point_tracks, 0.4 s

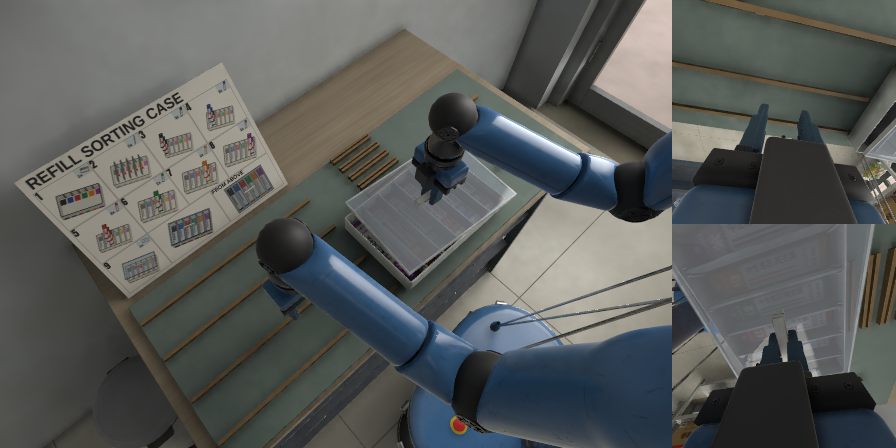R 196 -62 868, 5 48 88, -59 -69 42, 13. L -57 137 753, 5 48 87, 75 -59 29, 44. Base. Camera 830, -5 -48 -87
0: (440.7, 156.5, 0.763)
1: (436.5, 198.3, 0.862)
2: (425.3, 187.4, 0.875)
10: (294.0, 274.8, 0.648)
11: (316.7, 288.8, 0.762)
12: (288.7, 312.0, 0.744)
base: (0.000, 0.000, 0.000)

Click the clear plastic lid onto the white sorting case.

0: (436.2, 161.7, 0.758)
1: (430.0, 200.8, 0.859)
2: (422.7, 194.7, 0.867)
10: (294.2, 274.7, 0.648)
11: (316.9, 288.7, 0.762)
12: (288.9, 311.9, 0.744)
